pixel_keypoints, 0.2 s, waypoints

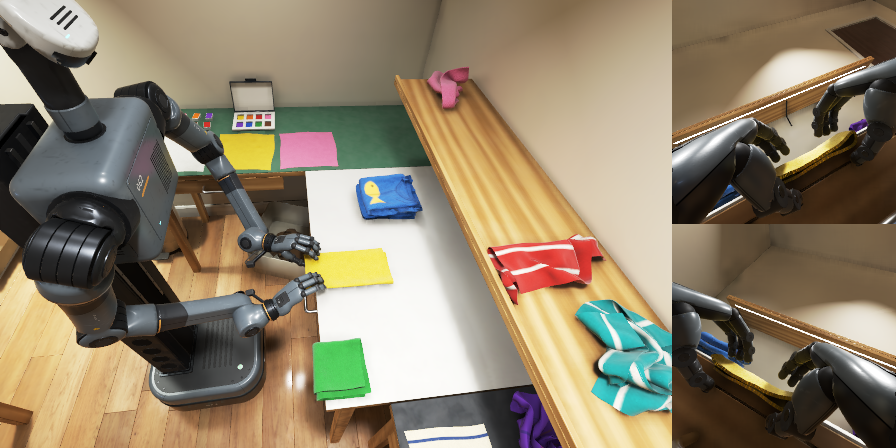R -72 193 1025, 70 -4 72, 52 -66 -55, 50, tips 16 14 124, 27 80 125, 6 80 125, -16 80 121. L -87 119 1088, 80 56 23, -55 51 66, 51, tips 17 -13 123, 27 -80 125, 6 -80 125, -16 -80 121. Base. Camera 1721, 5 -64 -77

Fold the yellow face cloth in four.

R445600499472596497481581501t500504500i500495500m500494500r500495500 L443521499468557495477544502t500495500i500505500m500504500r500505500 B500500500
